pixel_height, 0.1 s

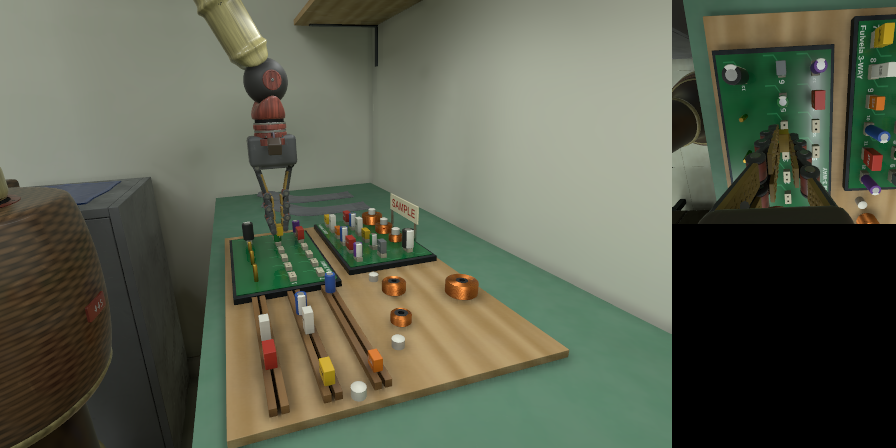R -130 231 729, 0 100 -1, 96 0 28, 12. Camera 325, -1 31 95, 100 4 0

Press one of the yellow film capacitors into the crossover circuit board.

R278224088501500500488
